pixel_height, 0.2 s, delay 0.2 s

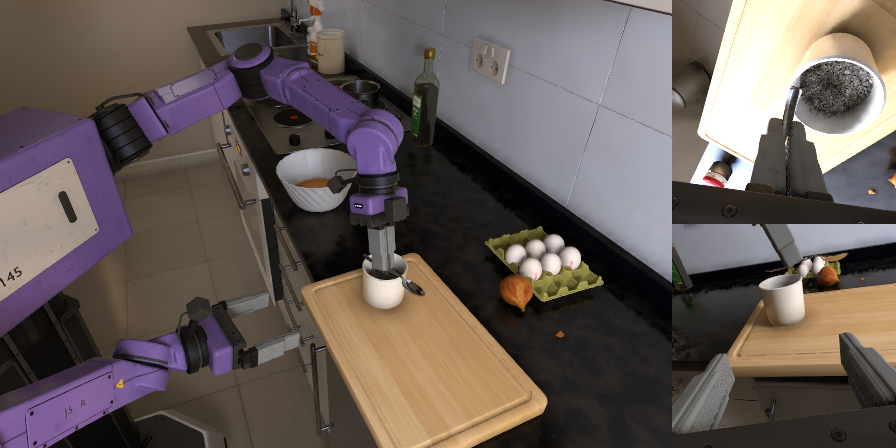R -110 568 518, 82 18 55, 56 0 -83, 94. L 70 524 608, 7 93 -37, 73 21 65, 7. Camera 671, -1 59 81, 100 2 0

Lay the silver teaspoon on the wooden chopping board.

R275318103500500500500 L405300137509496483497
